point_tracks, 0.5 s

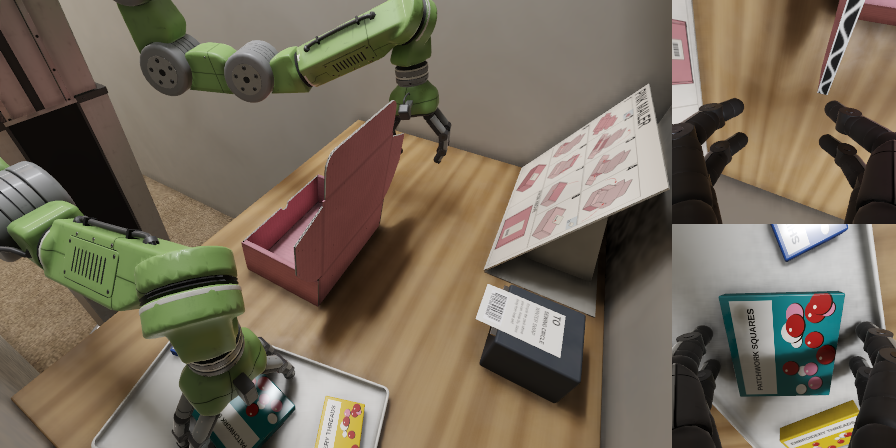R -131 242 467, -3 73 68, 66 -50 56, 126, tips 18 -73 147, 18 73 146, -18 73 146, -18 -73 146. L 174 -152 737, 21 77 60, -91 -8 42, 73, tips 18 44 146, 18 -45 146, -18 -44 147, -18 44 146. Base. Camera 1318, 3 -73 -68
0: (220.8, 361.3, 0.385)
1: (189.7, 448.6, 0.426)
2: (279.1, 362.9, 0.507)
3: (0.018, -0.073, 0.147)
4: (0.018, 0.073, 0.146)
5: (-0.018, 0.073, 0.146)
6: (-0.018, -0.073, 0.146)
10: (412.4, 95.8, 0.664)
11: (395.1, 151.7, 0.756)
12: (438.8, 151.6, 0.717)
13: (0.018, 0.044, 0.146)
14: (0.018, -0.045, 0.146)
15: (-0.018, -0.044, 0.147)
16: (-0.018, 0.044, 0.146)
base: (0.000, 0.000, 0.000)

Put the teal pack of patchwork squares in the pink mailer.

0: (221.0, 361.4, 0.385)
1: (195.6, 443.2, 0.430)
2: (275.1, 366.9, 0.503)
3: (0.018, -0.064, 0.147)
4: (0.018, 0.061, 0.147)
5: (-0.018, 0.062, 0.147)
6: (-0.018, -0.062, 0.147)
10: (412.5, 95.8, 0.664)
11: (395.1, 151.8, 0.756)
12: (438.9, 151.7, 0.717)
